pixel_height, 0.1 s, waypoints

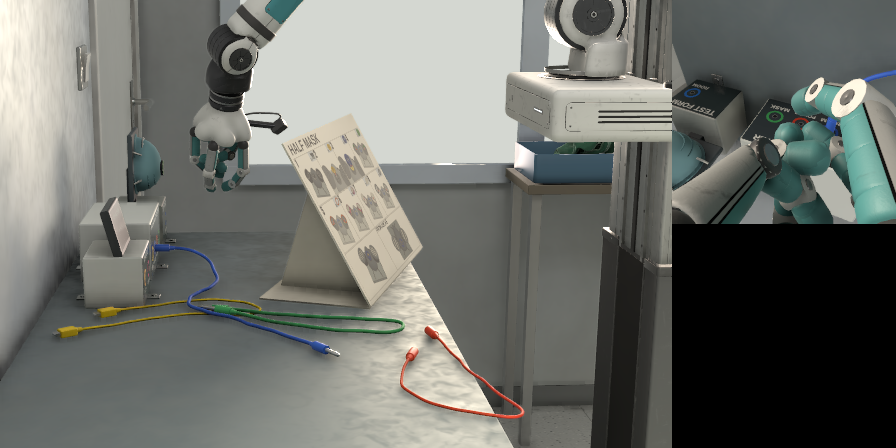R -212 355 1937, -16 93 33, -73 11 -67, 25, tips 0 32 91, 22 -7 146, 13 18 147, 7 -4 126, 18 3 107. Base. Camera 515, 0 22 98, 100 -1 0

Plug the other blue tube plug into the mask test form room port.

R217185154497540499503t500496508i500500500m500500500r502492490l503503490 B500500500
